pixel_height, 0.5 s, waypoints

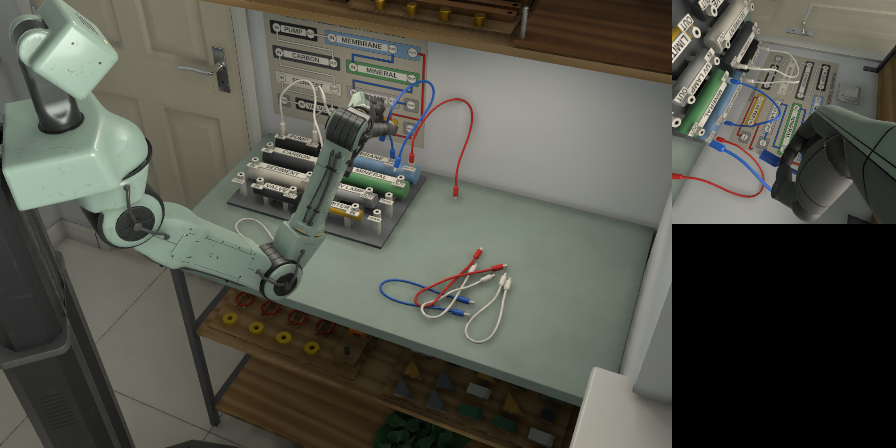R 86 930 1441, 75 47 47, -53 0 85, 0, tips 23 47 128, 25 62 130, 8 54 76, -13 51 67. Base. Camera 1249, -3 65 76, 100 4 0

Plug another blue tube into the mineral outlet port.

R415145269500500501500t503522485i505479485m500499501r500499501 B500500499
